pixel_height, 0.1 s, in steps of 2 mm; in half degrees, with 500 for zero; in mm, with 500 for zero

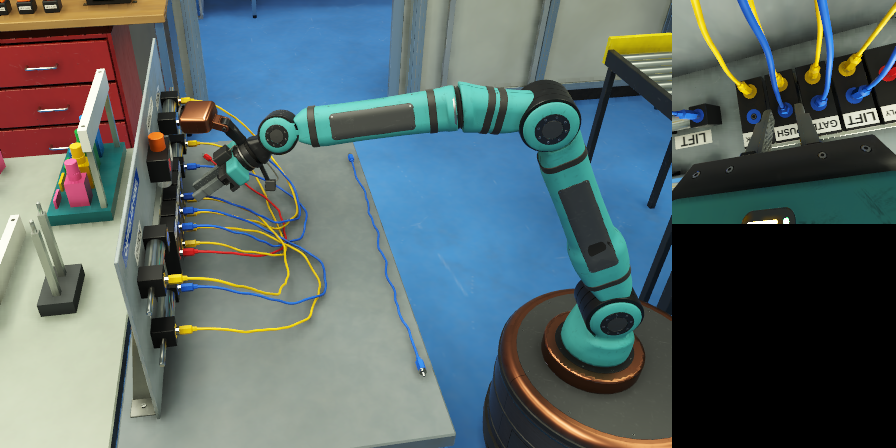R -299 801 1167, -81 57 -13, 16 0 -99, 30. Camera 1803, 0 61 79, 100 0 0

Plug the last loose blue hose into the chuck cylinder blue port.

R216183510500494500500
